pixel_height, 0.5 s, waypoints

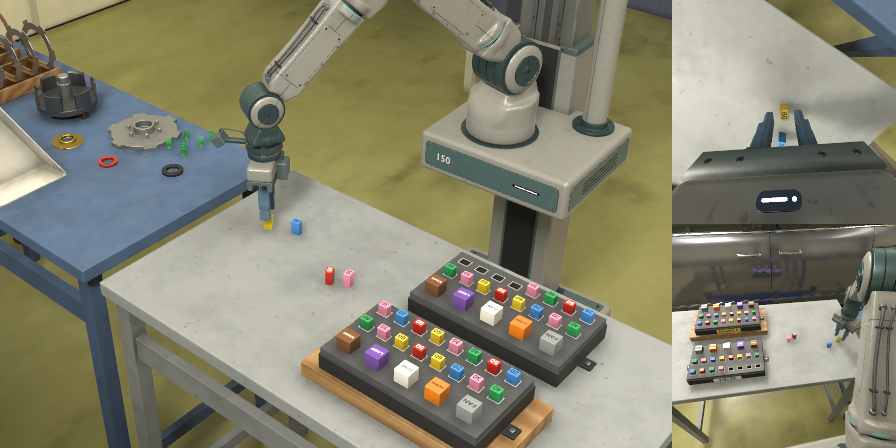R -133 1062 1601, 0 100 -1, 14 1 99, 29. Camera 1107, 0 57 82, 100 0 0

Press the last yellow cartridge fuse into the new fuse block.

R266215028
